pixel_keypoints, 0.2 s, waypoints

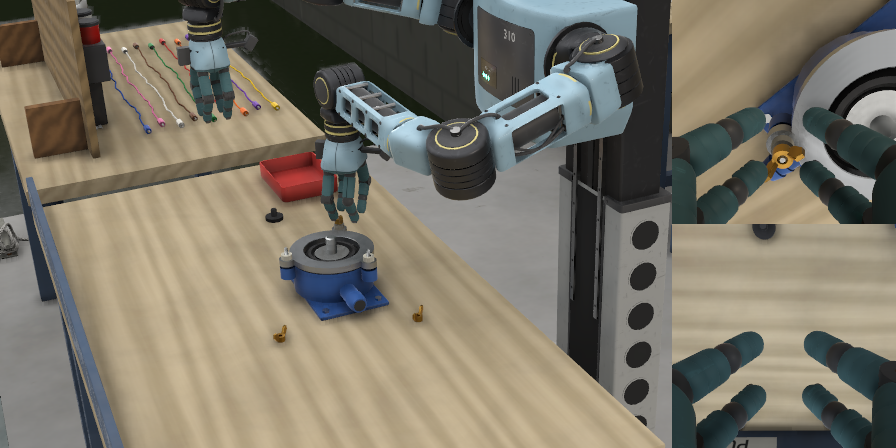R -219 -205 2010, 6 90 42, 35 38 -86, 22, tips 19 -19 131, 19 19 131, -19 19 131, -19 -19 131. L 20 -25 1921, 6 90 43, -34 42 -84, 20, tips 19 18 131, 19 -18 131, -19 -18 131, -19 18 131. Base. Camera 907, -6 -90 -42

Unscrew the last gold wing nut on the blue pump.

R371232500376325499381333501t500500500i500500500m500500500r500500500 L502375494497478498516469490t500501500i500500500m500501500r500500500 B500500500
